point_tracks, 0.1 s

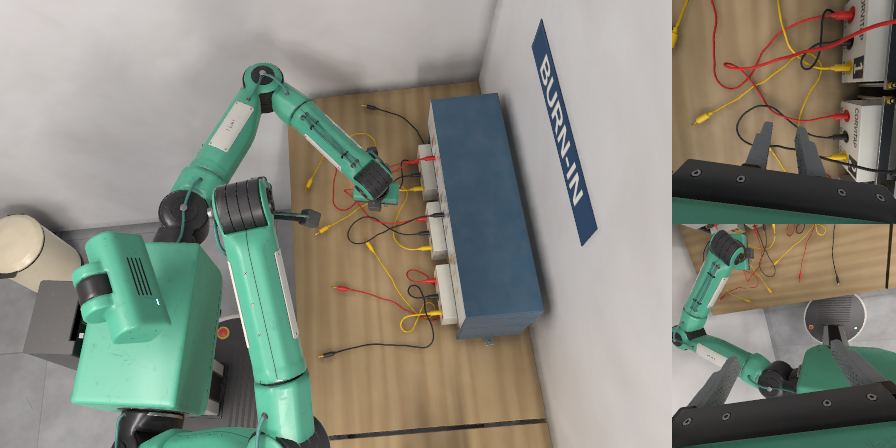R -120 3 1053, 5 13 99, 8 99 -14, 110. L 114 -59 1599, 13 21 97, 98 9 -15, 28. Base. Camera 1611, -8 -38 -92
0: (253.9, 214.5, 0.934)
1: (264.4, 188.3, 1.062)
2: (269.3, 261.2, 1.044)
10: (374.7, 189.1, 1.482)
11: (386.5, 201.6, 1.595)
12: (368.8, 200.0, 1.602)
base: (0.000, 0.000, 0.000)

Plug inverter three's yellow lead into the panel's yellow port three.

0: (253.6, 214.3, 0.934)
1: (264.1, 188.2, 1.062)
2: (269.0, 261.0, 1.044)
10: (372.1, 211.0, 1.489)
11: (380.0, 218.5, 1.607)
12: (362.5, 221.6, 1.607)
